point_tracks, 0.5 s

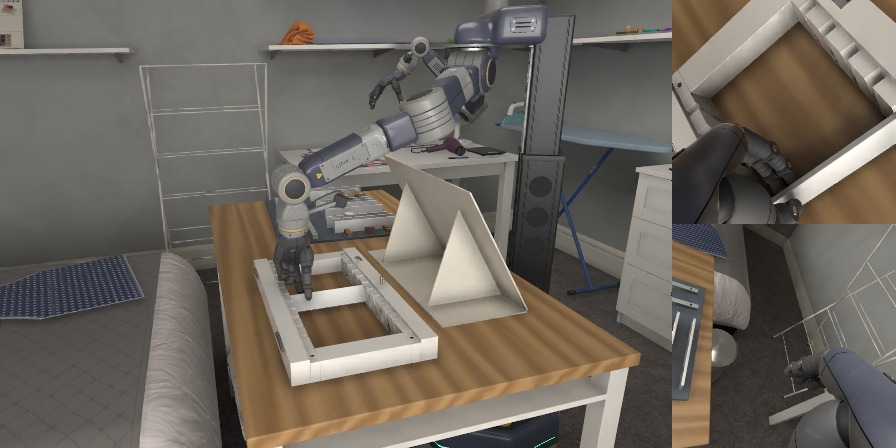R 193 -444 1855, 2 95 31, -96 -7 28, 96, tips 15 -12 123, 21 106 124, 4 106 125, -13 107 122, -28 104 102. L -60 146 1024, 18 96 -20, 21 -24 -95, 9, tips 16 -36 124, 24 -60 125, 6 -60 125, -10 -43 56, -22 -42 51. Base. Camera 490, -2 -95 -31
0: (386.9, 71.8, 1.818)
1: (401.7, 105.2, 1.839)
2: (371.3, 105.0, 1.871)
3: (0.015, -0.012, 0.123)
4: (0.021, 0.106, 0.124)
5: (0.004, 0.106, 0.125)
6: (-0.013, 0.107, 0.122)
7: (-0.028, 0.104, 0.102)
10: (296.7, 237.3, 1.048)
11: (307.0, 292.6, 1.010)
12: (304.9, 294.0, 1.038)
13: (0.016, -0.036, 0.124)
14: (0.024, -0.060, 0.125)
15: (0.006, -0.060, 0.125)
16: (-0.010, -0.043, 0.056)
17: (-0.022, -0.042, 0.051)
base: (0.000, 0.000, 0.000)

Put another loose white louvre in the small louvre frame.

0: (386.8, 71.8, 1.817)
1: (401.7, 105.2, 1.839)
2: (371.3, 105.0, 1.871)
10: (294.4, 223.9, 1.053)
11: (304.7, 278.2, 1.013)
12: (302.3, 280.3, 1.045)
13: (0.016, -0.032, 0.124)
14: (0.024, -0.061, 0.125)
15: (0.006, -0.062, 0.125)
16: (-0.010, -0.039, 0.063)
17: (-0.022, -0.041, 0.056)
